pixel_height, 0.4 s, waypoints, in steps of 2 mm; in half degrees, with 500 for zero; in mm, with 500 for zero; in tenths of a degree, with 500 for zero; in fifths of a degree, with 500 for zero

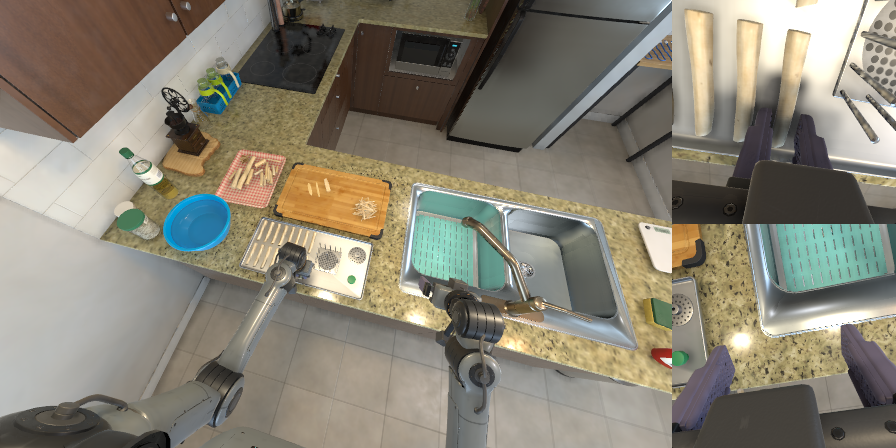R 292 652 137, 13 87 48, 97 0 -26, 94. L -132 883 236, 0 100 0, 97 0 -26, 22. Base. Head 15 63. Camera 1814, 0 89 45, 100 0 0

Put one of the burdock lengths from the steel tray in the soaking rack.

R440286581 L301272465500500500488 B500500500
